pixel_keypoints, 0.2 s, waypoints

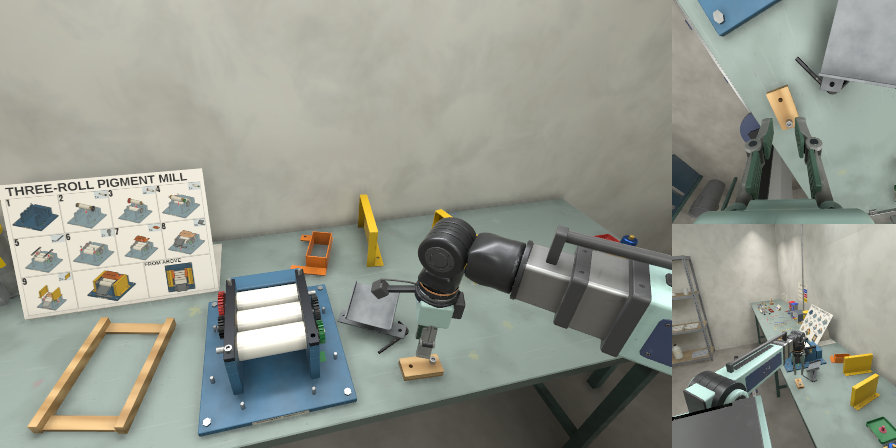R 163 220 656, -1 81 58, 17 -57 80, 28. Base. Camera 648, 1 -81 -58

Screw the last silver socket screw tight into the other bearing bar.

R610619529600699526596667525 B500500500
